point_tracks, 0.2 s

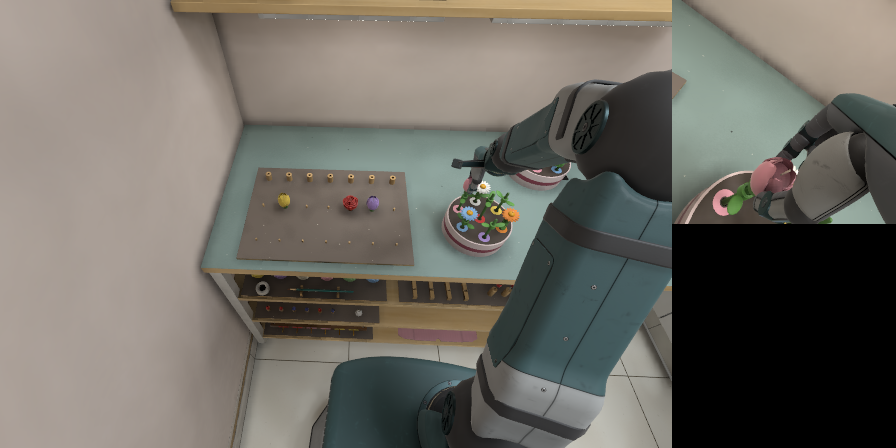R 342 -105 826, 0 57 82, 30 -78 54, 18, tips 15 23 124, 15 69 126, 6 43 71. Camera 790, 0 -57 -82
0: (489.3, 144.8, 0.727)
1: (470.3, 186.7, 0.815)
2: (471.5, 176.0, 0.836)
3: (0.015, 0.023, 0.124)
4: (0.015, 0.069, 0.126)
5: (0.006, 0.043, 0.071)

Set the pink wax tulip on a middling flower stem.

0: (487.8, 147.0, 0.729)
1: (469.2, 186.4, 0.822)
2: (470.0, 179.9, 0.834)
3: (0.015, 0.026, 0.125)
4: (0.015, 0.066, 0.126)
